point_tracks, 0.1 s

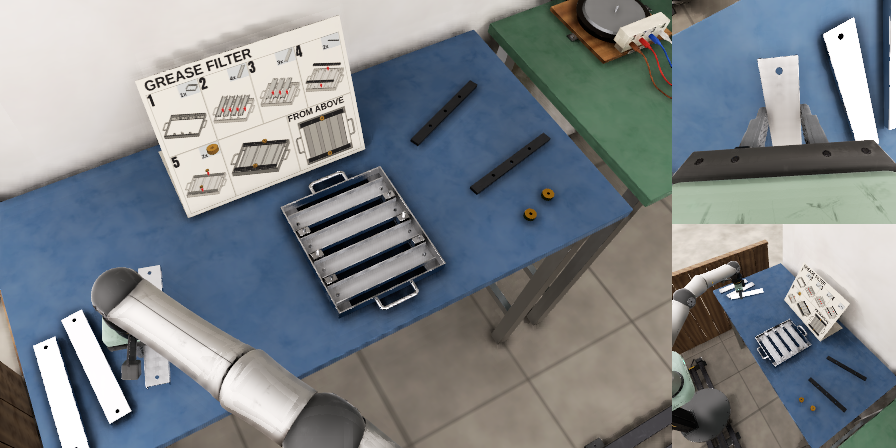R -315 214 1067, -3 51 86, -98 16 -13, 39. Base. Camera 1113, 3 -51 -86
0: (136.9, 320.5, 0.964)
1: (171.1, 343.1, 1.071)
2: (136.4, 349.5, 1.064)
base: (0.000, 0.000, 0.000)

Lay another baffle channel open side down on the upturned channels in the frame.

0: (166.7, 297.7, 0.984)
1: (185.6, 325.0, 1.088)
2: (174.2, 325.2, 1.087)
